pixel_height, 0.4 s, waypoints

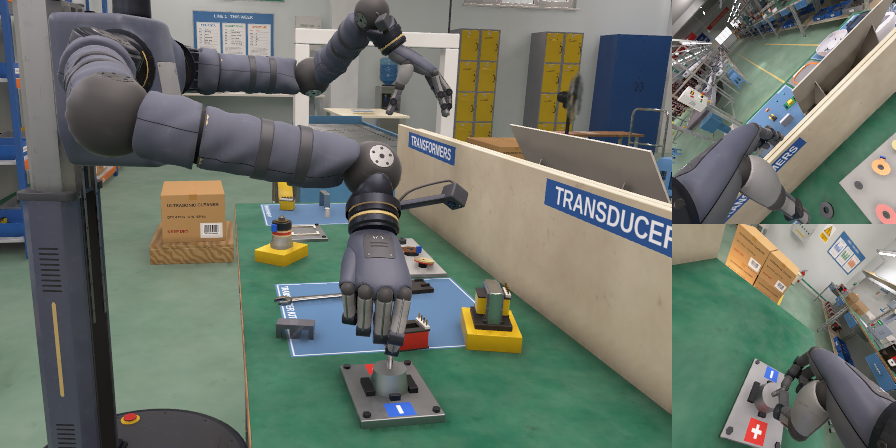R 64 303 624, -1 100 -7, 4 -7 -100, 0, tips 18 36 106, 19 54 108, 6 45 62, -10 43 56, -22 42 51. L 175 74 1304, 0 100 0, -100 0 2, 96, tips 15 12 123, 21 -106 124, 4 -106 125, -13 -107 122, -28 -104 102. Base. Camera 358, 1 24 97, 100 -2 0

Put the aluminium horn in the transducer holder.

R386352054500500500507t500494500i499507499m500500501r500500500l500500500 L417109284 B500500500
